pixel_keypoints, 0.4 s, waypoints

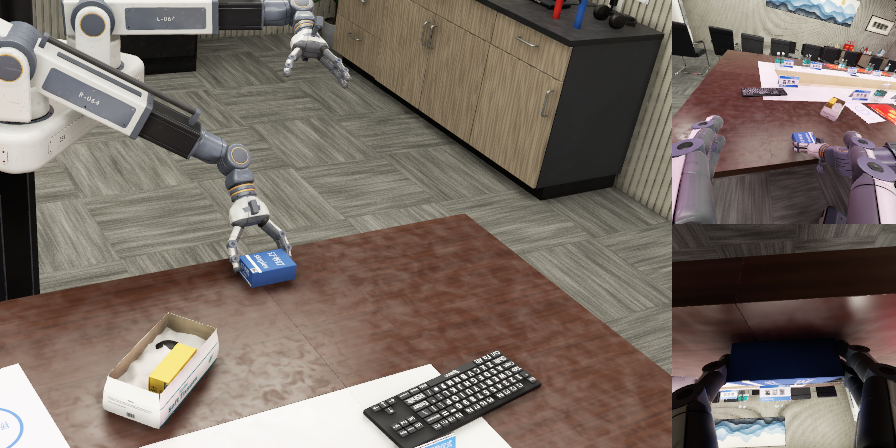R -170 83 2045, 28 94 -18, 86 -16 48, 106, tips 0 -62 146, 12 61 147, -12 61 147. L -46 -354 2145, 18 77 -61, -93 -7 -36, 126, tips 0 75 145, 12 -74 147, -12 -74 147. Camera 1119, 12 -86 -49

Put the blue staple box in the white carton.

R412473497404553499446540495t500522501i500482501m500481501
